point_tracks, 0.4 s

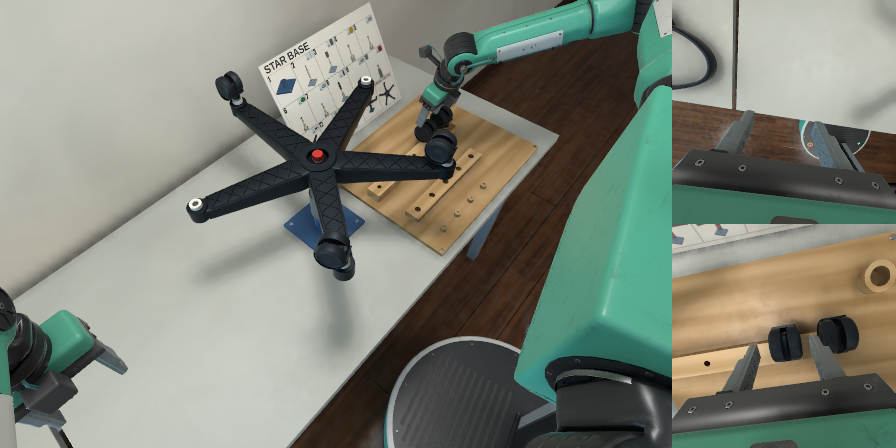R 250 -296 1094, -15 42 90, 68 -61 40, 61. L -303 201 488, 4 57 82, 69 -61 39, 72. Base. Camera 843, -3 -57 -82
0: (444.5, 81.9, 0.987)
1: (418.1, 121.9, 1.078)
2: (435.9, 106.8, 1.110)
10: (17.8, 360.3, 0.390)
11: (119.4, 360.9, 0.506)
12: (48.8, 419.5, 0.470)
base: (0.000, 0.000, 0.000)

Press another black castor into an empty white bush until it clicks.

0: (442.8, 90.2, 1.005)
1: (416.9, 128.7, 1.097)
2: (434.4, 113.7, 1.129)
10: (17.5, 360.7, 0.390)
11: (119.3, 361.1, 0.506)
12: (48.8, 419.8, 0.470)
